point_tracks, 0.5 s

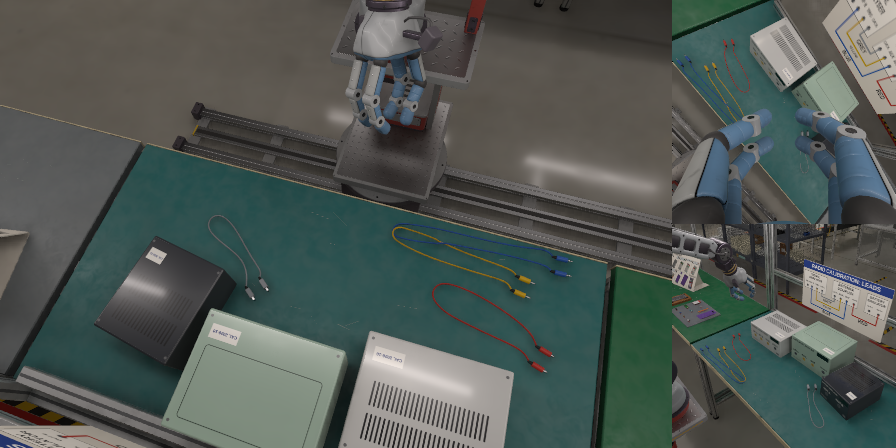R 76 -161 675, 5 82 58, -79 38 -47, 26, tips 18 -21 147, 18 21 147, -18 21 147, -18 -21 147. Base. Camera 1092, -6 -41 -91
0: (387.2, 30.0, 0.606)
1: (396.8, 111.2, 0.686)
2: (374.3, 119.4, 0.664)
3: (0.018, -0.021, 0.147)
4: (0.018, 0.021, 0.147)
5: (-0.018, 0.021, 0.147)
6: (-0.018, -0.021, 0.147)
base: (0.000, 0.000, 0.000)

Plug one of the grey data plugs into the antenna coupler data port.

0: (304.5, 107.3, 0.671)
1: (305.1, 177.5, 0.745)
2: (279.5, 178.9, 0.723)
